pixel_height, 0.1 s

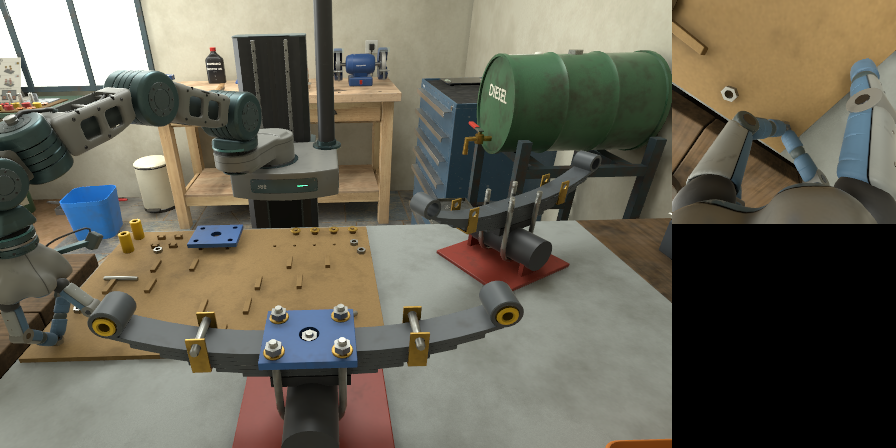R -462 455 505, 0 100 0, -5 0 -100, 0, tips 0 -10 154, 110 0 149, 0 9 154, -109 0 150. Base. Camera 487, -1 46 89, 100 2 0

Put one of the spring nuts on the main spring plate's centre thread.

R050327043500500500500t500516490i497500502m500475481r503500502 B500500500
